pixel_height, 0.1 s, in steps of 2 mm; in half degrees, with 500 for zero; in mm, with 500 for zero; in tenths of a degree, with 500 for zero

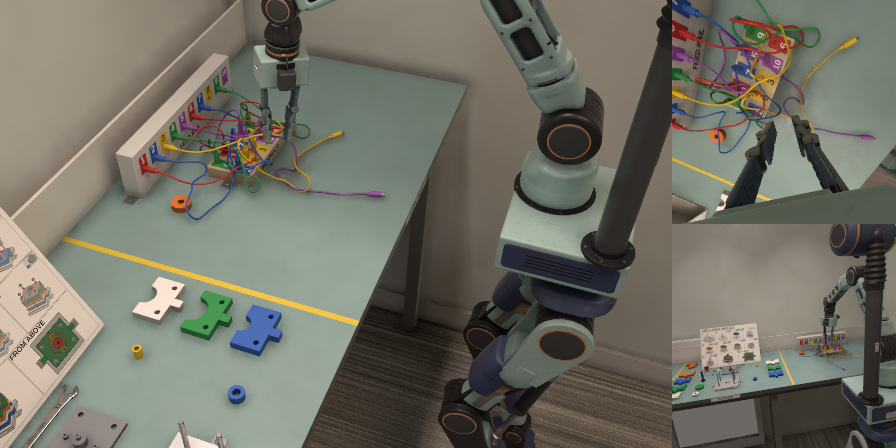R -122 871 1224, -10 99 1, 95 9 30, 30. Base. Camera 1928, 0 68 74, 100 0 0

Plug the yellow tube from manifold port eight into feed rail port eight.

R290140517501469491500 B500500500
